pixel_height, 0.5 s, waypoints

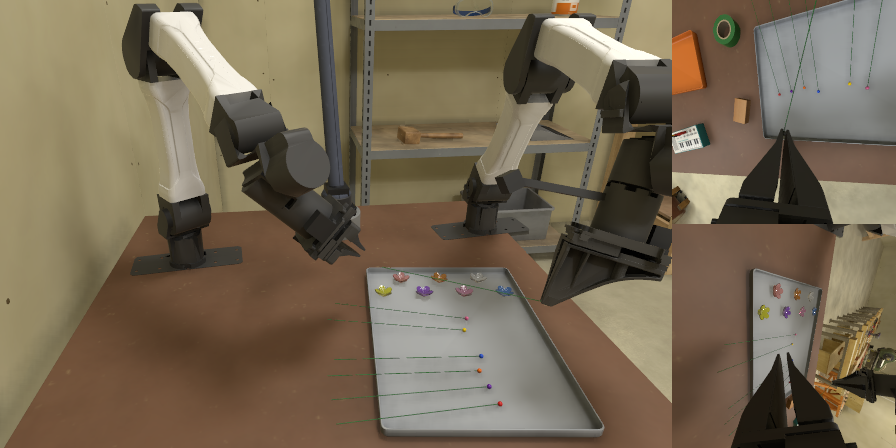R 28 336 616, 72 68 9, 64 -71 28, 9. L 250 319 468, -28 92 -27, 27 35 90, 4. Camera 449, 0 43 90, 100 0 0

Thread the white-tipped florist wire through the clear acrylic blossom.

R355248114500500500500 L599283170470527502496
